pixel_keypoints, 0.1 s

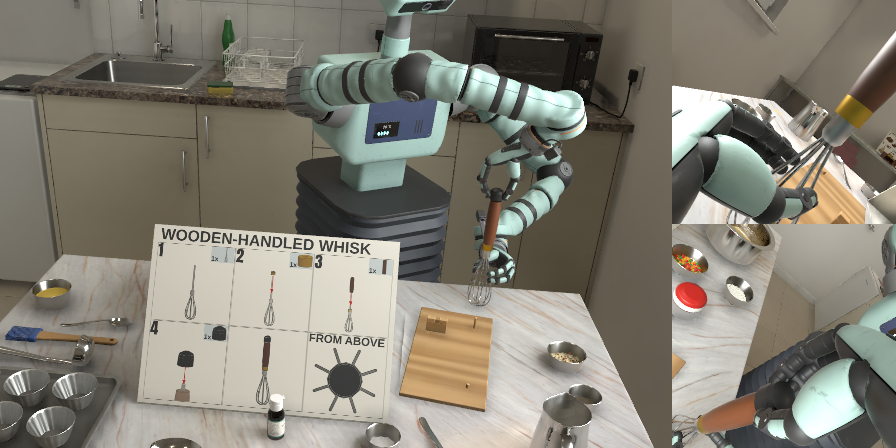R 323 -61 1404, -5 90 43, -92 -21 33, 19, tips 12 23 104, 18 55 105, 3 55 105. L 316 104 1481, -69 32 -65, -72 -28 63, 22, tips 13 -20 104, 18 -53 105, 3 -56 105. Base. Camera 1582, 5 -91 -42

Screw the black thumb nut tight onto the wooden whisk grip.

R666370500662457498652452501t501511497i500496499m500495498 L676542500641568497652574503t501486497i500508498m500506497 B500500500
